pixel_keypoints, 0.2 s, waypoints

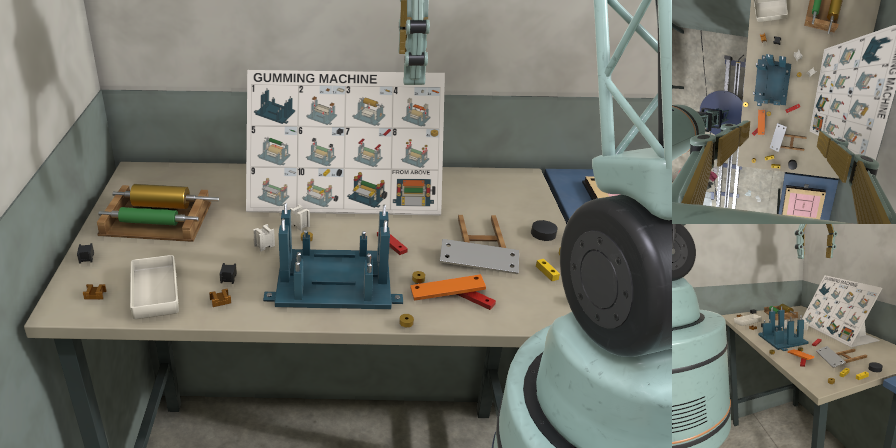R 125 -273 1153, 2 83 55, 2 -55 83, 129. Base. Camera 1627, 1 -84 -55

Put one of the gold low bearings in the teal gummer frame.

R539147490537280494534235487 B500500500
